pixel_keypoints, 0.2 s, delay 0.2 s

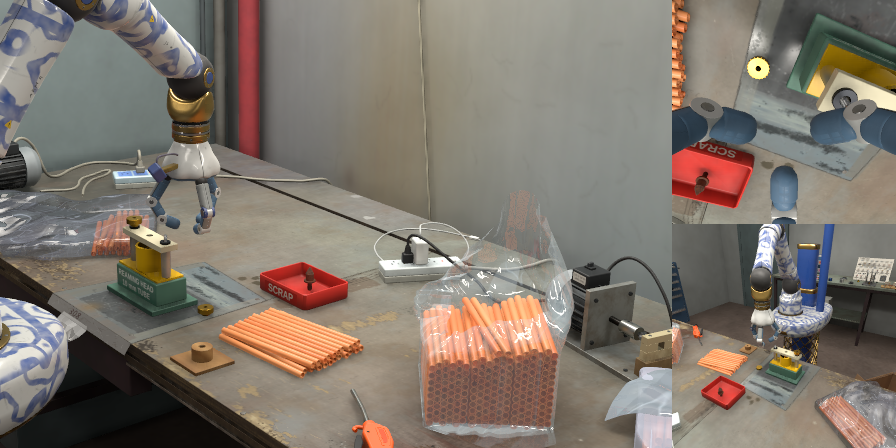R -235 7 1768, -3 95 32, -52 -29 80, 37, tips 0 -27 133, 23 13 133, -23 13 132. Base. Camera 718, 2 -95 -32

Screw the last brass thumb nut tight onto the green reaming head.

R368472504382581508356569500t500500500i500500500m500500500 B500500500
